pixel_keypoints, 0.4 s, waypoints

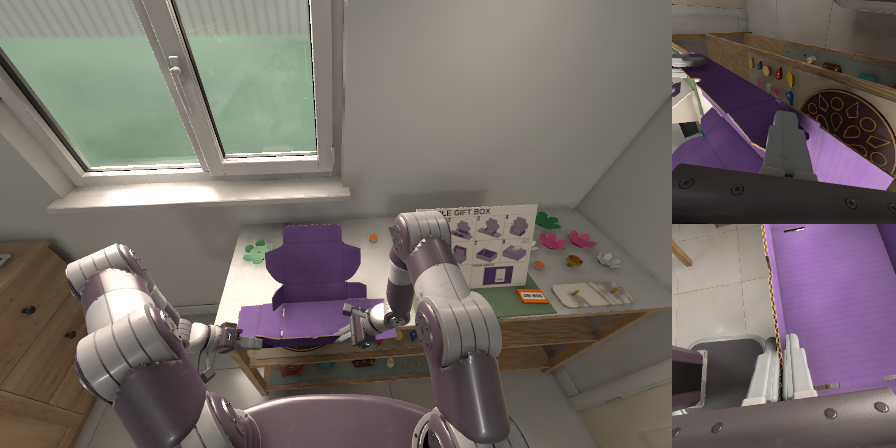R 10 347 774, -65 56 51, -6 -71 70, 7. L -234 359 762, 73 37 57, -68 45 57, 0. Base. Camera 827, 0 -72 -69

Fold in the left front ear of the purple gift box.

R531648500503674504502665495 L401638555434654544440650540 B500500500
